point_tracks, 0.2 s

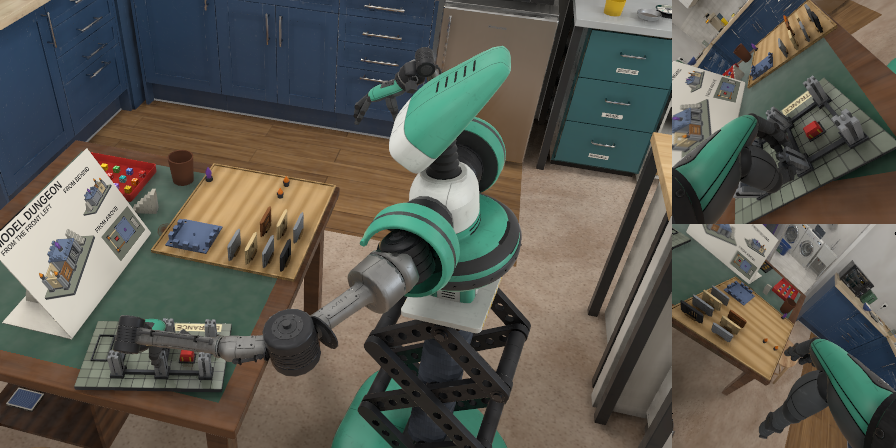R 118 -281 1864, -5 78 63, -97 -18 15, 96, tips 15 -12 123, 21 106 124, 4 106 125, -13 107 122, -28 104 102. L -398 299 1496, -5 77 64, 2 64 -77, 19, tips 15 -31 124, 24 -64 125, 6 -64 125, -10 -43 56, -22 -42 51. Base. Camera 1255, 4 -78 -62
0: (381.2, 83.5, 1.789)
1: (397.5, 125.8, 1.856)
2: (356.9, 119.2, 1.873)
3: (0.015, -0.012, 0.123)
4: (0.021, 0.106, 0.124)
5: (0.004, 0.106, 0.125)
6: (-0.013, 0.107, 0.122)
7: (-0.028, 0.104, 0.102)
10: (151.3, 319.7, 1.420)
11: (156.5, 362.8, 1.481)
12: (159.6, 349.3, 1.511)
13: (0.015, -0.031, 0.124)
14: (0.024, -0.064, 0.125)
15: (0.006, -0.064, 0.125)
16: (-0.010, -0.043, 0.056)
17: (-0.022, -0.042, 0.051)
base: (0.000, 0.000, 0.000)

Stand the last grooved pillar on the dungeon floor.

0: (381.1, 83.4, 1.789)
1: (397.5, 125.8, 1.855)
2: (356.8, 119.1, 1.873)
10: (151.7, 321.0, 1.422)
11: (157.4, 361.2, 1.490)
12: (159.3, 353.0, 1.508)
13: (0.016, -0.045, 0.119)
14: (0.022, -0.057, 0.123)
15: (0.006, -0.056, 0.122)
